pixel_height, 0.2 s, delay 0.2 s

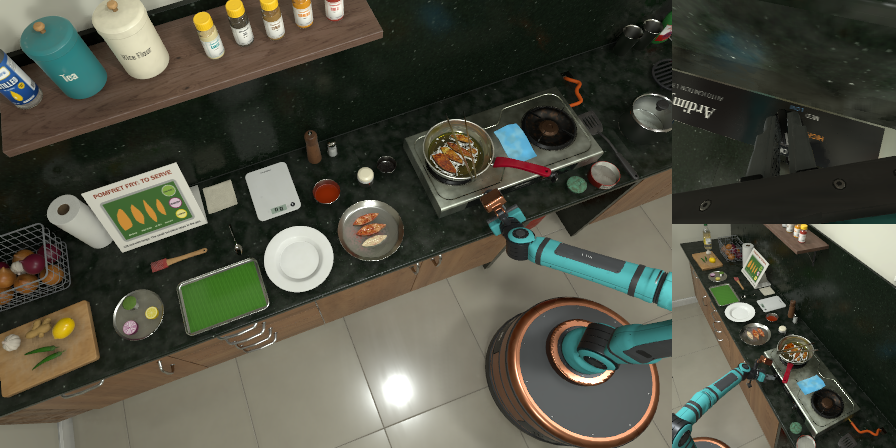R 491 1432 673, -7 50 86, -82 46 -34, 9. Base. Camera 1498, -5 92 39, 100 6 0

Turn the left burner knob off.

R495202068476505547499 B500500500
